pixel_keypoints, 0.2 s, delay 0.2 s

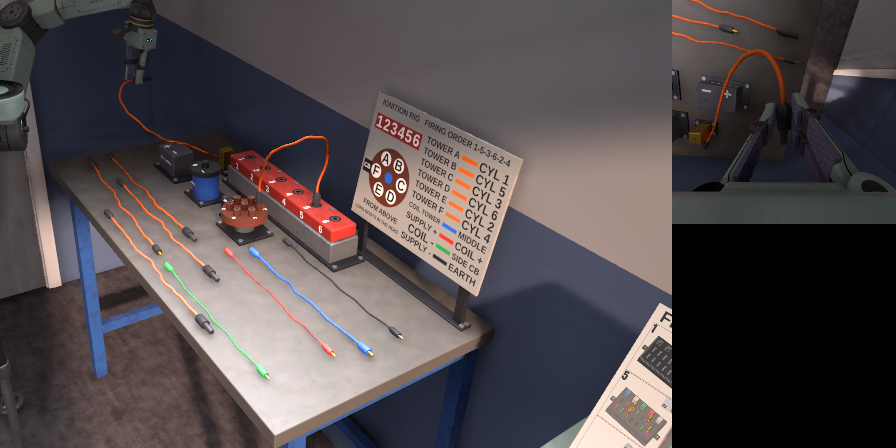R -572 -425 1979, -24 84 48, -72 -48 49, 18. Base. Camera 909, 7 -87 -50

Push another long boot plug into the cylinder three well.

R314228477311288488310282485 B500500500
